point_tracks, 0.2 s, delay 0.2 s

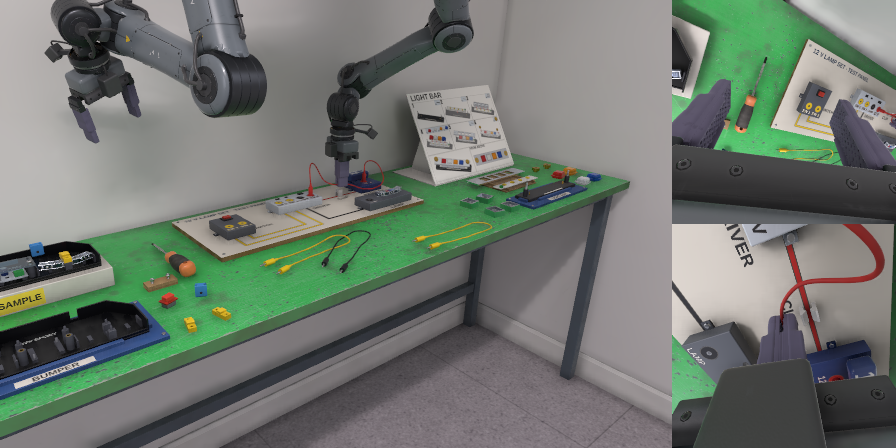R 16 -118 1533, -1 93 37, -51 -32 80, 2. L -441 -201 1085, 1 70 71, 57 -59 57, 94. Base. Camera 1320, 2 -93 -37
0: (341.4, 138.4, 1.489)
1: (342.6, 181.8, 1.525)
2: (338.6, 179.7, 1.542)
10: (92.5, 66.4, 0.999)
11: (134.7, 107.7, 1.117)
12: (88.4, 135.6, 1.052)
base: (0.000, 0.000, 0.000)

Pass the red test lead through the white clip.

0: (332.6, 142.0, 1.499)
1: (334.6, 184.7, 1.538)
2: (329.1, 183.1, 1.550)
